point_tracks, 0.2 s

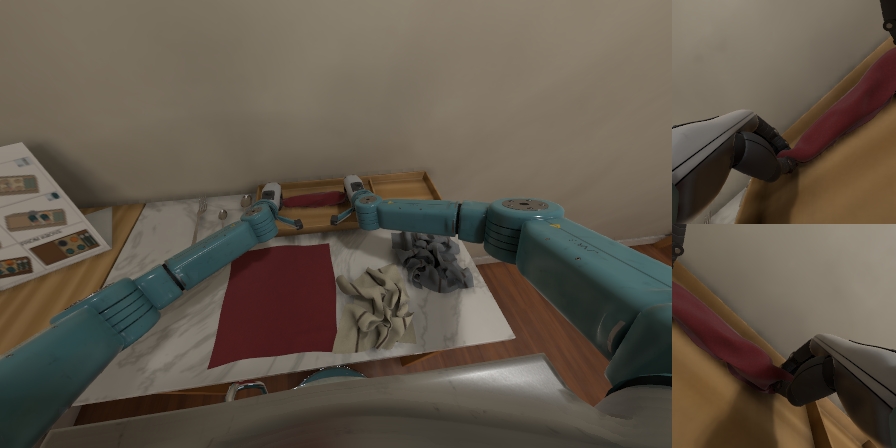R 42 -94 745, -6 17 98, -12 -98 17, 0, tips 14 44 122, 20 56 125, 4 53 123. L -184 -69 727, -6 17 98, 12 98 -17, 0, tips 15 -42 123, 20 -57 125, 5 -54 125. Base. Camera 1401, 0 -61 -79
0: (352.7, 181.8, 0.627)
1: (348.1, 197.5, 0.743)
2: (347.3, 191.8, 0.746)
3: (0.014, 0.044, 0.122)
4: (0.020, 0.056, 0.125)
5: (0.004, 0.053, 0.123)
10: (269.9, 189.9, 0.609)
11: (278.6, 204.7, 0.726)
12: (278.2, 198.8, 0.729)
13: (0.015, -0.042, 0.123)
14: (0.020, -0.057, 0.125)
15: (0.005, -0.054, 0.125)
base: (0.000, 0.000, 0.000)

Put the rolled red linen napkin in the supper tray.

0: (352.6, 183.1, 0.627)
1: (348.0, 198.3, 0.744)
2: (347.3, 192.5, 0.747)
3: (0.019, 0.070, 0.109)
4: (0.020, 0.033, 0.114)
5: (0.005, 0.045, 0.119)
10: (270.0, 190.7, 0.610)
11: (278.7, 205.2, 0.726)
12: (278.2, 199.3, 0.729)
13: (0.019, -0.071, 0.108)
14: (0.020, -0.035, 0.115)
15: (0.005, -0.045, 0.119)
